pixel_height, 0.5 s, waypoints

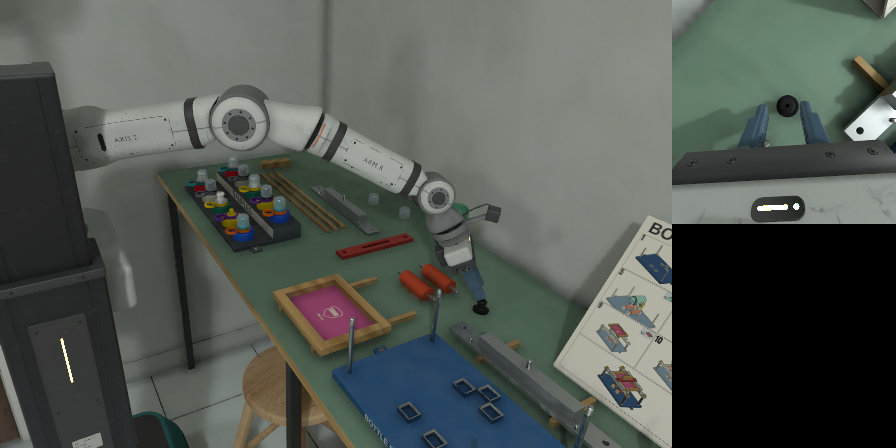R 305 580 888, 49 86 -9, -17 0 -99, 37. Base. Camera 631, 2 45 89, 100 -3 0

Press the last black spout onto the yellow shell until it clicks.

R479292039500500500500 B500500500
